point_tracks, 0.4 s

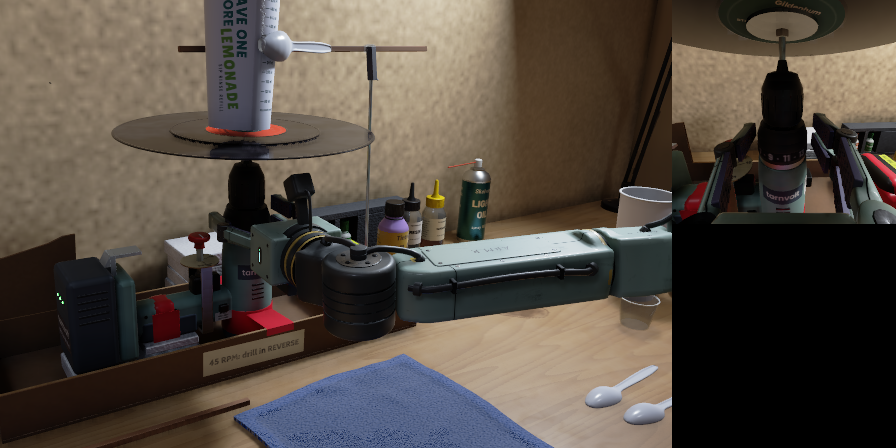R -106 -7 811, -52 -29 81, 85 -13 50, 70. Camera 412, 4 -95 -31
0: (294.4, 248.5, 0.714)
1: (213.5, 222.0, 0.788)
2: (281.5, 213.0, 0.833)

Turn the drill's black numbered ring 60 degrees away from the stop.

0: (292.4, 245.8, 0.719)
1: (211.9, 219.8, 0.793)
2: (279.6, 210.8, 0.838)
